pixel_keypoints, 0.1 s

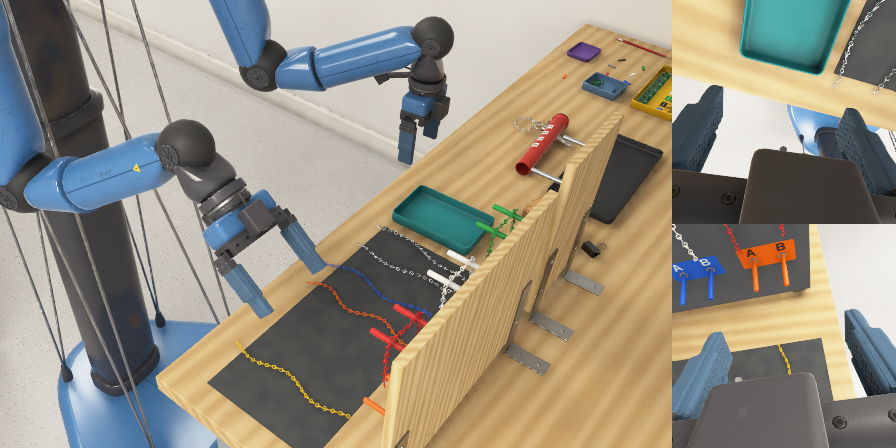R -62 80 913, 60 80 5, -62 50 -60, 94. L 162 -157 1359, -3 75 66, -54 55 -64, 94. Camera 1797, 3 -75 -66

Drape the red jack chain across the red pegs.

done
